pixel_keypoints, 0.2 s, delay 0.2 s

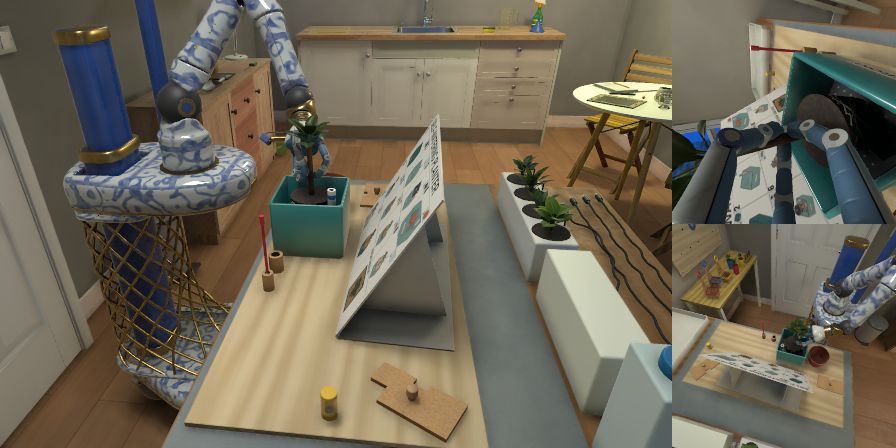R -62 -112 1047, 12 79 -60, 43 50 75, 12, tips 0 -12 146, 11 7 146, -15 9 146. Base. Camera 583, -2 -88 -48

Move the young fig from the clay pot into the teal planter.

R467369498470420503474428495t499504498i495501498m511492494 B500500500
